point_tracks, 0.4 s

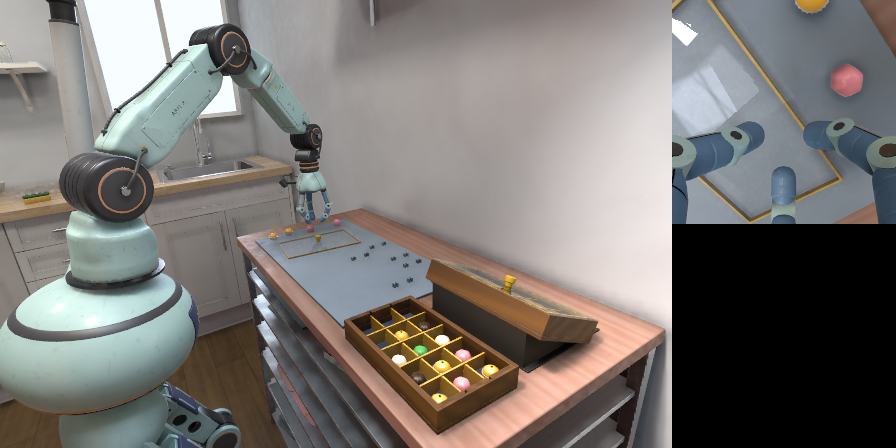R -68 -19 1170, 8 95 30, 68 -27 68, 31, tips 0 -24 146, 21 12 146, -20 11 146. Base. Camera 425, -8 -94 -32
0: (309.6, 179.5, 1.133)
1: (307.4, 219.0, 1.152)
2: (319.1, 214.8, 1.187)
3: (0.000, -0.024, 0.146)
4: (0.021, 0.012, 0.146)
5: (-0.020, 0.011, 0.146)
base: (0.000, 0.000, 0.000)

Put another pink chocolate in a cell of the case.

0: (305.5, 180.9, 1.192)
1: (303.5, 218.4, 1.212)
2: (314.6, 214.3, 1.247)
4: (0.020, 0.011, 0.147)
